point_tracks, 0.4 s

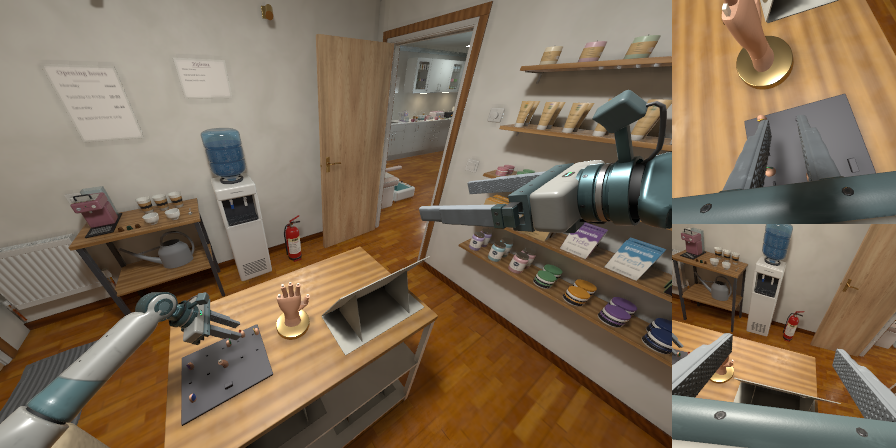R 211 -44 403, -46 -6 89, 83 -38 40, 128. L -338 358 755, 49 56 67, 41 53 -74, 34. Base. Camera 840, 0 -86 -52
0: (536.2, 194.7, 0.296)
1: (425.0, 213.6, 0.373)
2: (476.2, 185.6, 0.433)
10: (203.1, 319.7, 0.674)
11: (235.2, 336.4, 0.735)
12: (234.0, 322.2, 0.775)
base: (0.000, 0.000, 0.000)

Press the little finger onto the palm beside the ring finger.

0: (536.1, 194.9, 0.296)
1: (424.9, 213.7, 0.373)
2: (476.2, 185.6, 0.433)
10: (180.4, 350.9, 0.652)
11: (215.8, 362.8, 0.721)
12: (213.7, 347.6, 0.758)
